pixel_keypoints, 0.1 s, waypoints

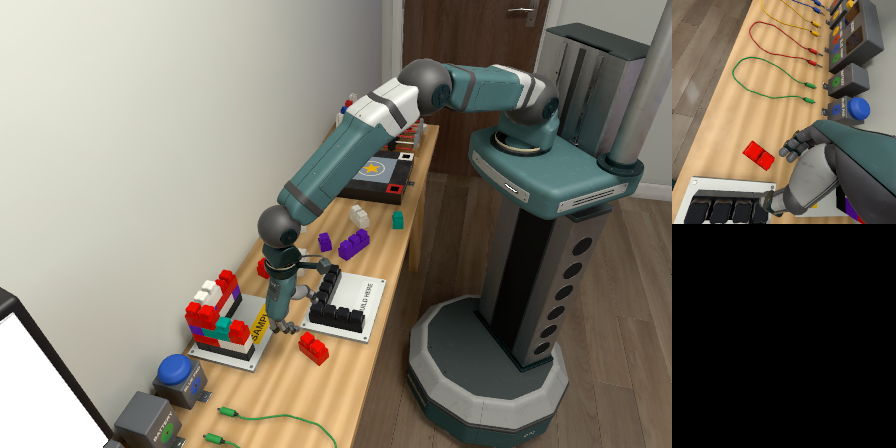R -68 186 923, 43 41 80, -60 79 -8, 55, tips 15 14 125, 21 82 126, 4 84 125. Base. Camera 845, -6 -77 -63

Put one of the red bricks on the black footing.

R440638492483625495463675497t500496500i500502500m500500500
